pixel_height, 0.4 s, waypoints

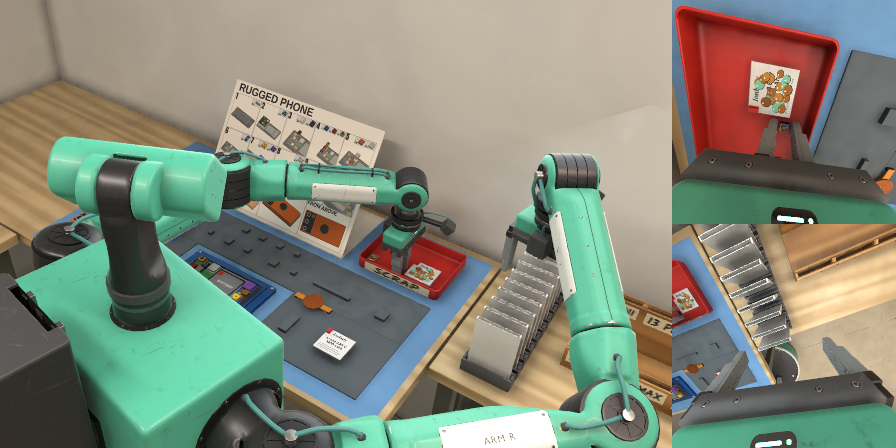R 377 759 881, 0 100 0, 72 0 -70, 110. L 186 981 1167, 0 100 0, -56 0 -83, 20. Base. Camera 996, 3 60 80, 100 -5 0

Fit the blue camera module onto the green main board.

R537279237 L384249063500500500499
